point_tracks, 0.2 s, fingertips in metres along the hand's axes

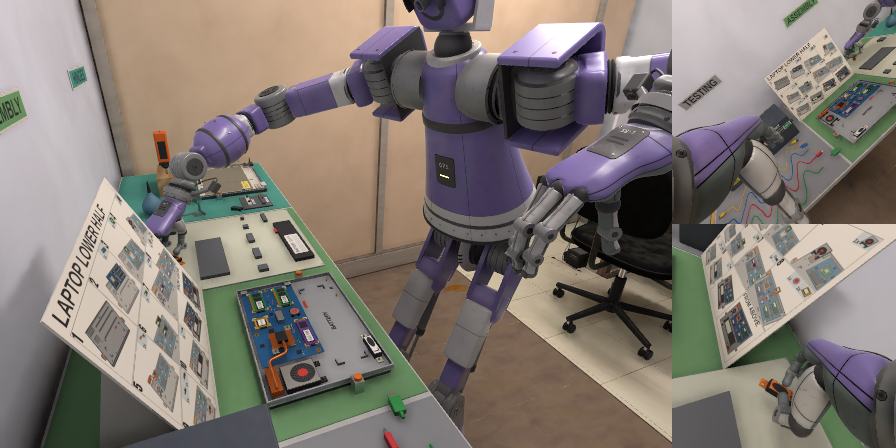R -389 82 949, -1 90 43, -47 37 -80, 4, tips 18 33 107, 19 58 108, 7 45 63, -10 42 57. L 247 28 435, 1 90 43, 98 -9 17, 96, tips 15 12 123, 21 -106 124, 4 -106 125, -13 -107 122. Base. Camera 528, -1 -90 -43
0: (161.3, 211.0, 0.898)
1: (174.4, 255.4, 0.959)
2: (166.3, 259.8, 0.940)
3 thumb: (0.018, 0.033, 0.107)
4 index: (0.019, 0.058, 0.108)
5 middle: (0.007, 0.045, 0.063)
6 ring: (-0.010, 0.042, 0.057)
10: (593.0, 138.9, 0.383)
11: (609.7, 243.9, 0.445)
12: (514.8, 254.6, 0.425)
13 thumb: (0.015, 0.012, 0.123)
14 index: (0.021, -0.106, 0.124)
15 middle: (0.004, -0.106, 0.125)
16 ring: (-0.013, -0.107, 0.122)
base: (0.000, 0.000, 0.000)

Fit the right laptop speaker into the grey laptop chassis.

0: (175.4, 204.3, 0.910)
1: (186.7, 248.9, 0.969)
2: (181.4, 252.8, 0.952)
3 thumb: (0.018, 0.036, 0.104)
4 index: (0.020, 0.052, 0.105)
5 middle: (0.007, 0.045, 0.062)
6 ring: (-0.010, 0.043, 0.056)
10: (593.0, 138.9, 0.383)
11: (609.7, 243.9, 0.444)
12: (514.8, 254.7, 0.425)
